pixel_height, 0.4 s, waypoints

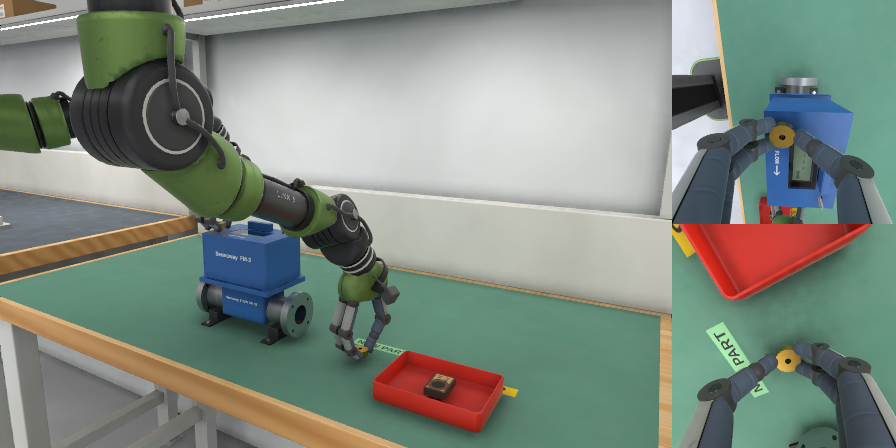R 46 380 800, 0 100 0, -79 0 -61, 16, tips 0 -15 144, 12 18 147, -12 18 146. L -221 197 951, -3 100 -2, 59 3 81, 17, tips 0 18 145, 12 -18 146, -12 -16 146. Base. Camera 404, 0 21 98, 100 0 0

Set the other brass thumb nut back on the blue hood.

R345293106500500500485t500513495i500489496m500488496 L217221207500500500509t500505500i500494500m500495500 B500500500
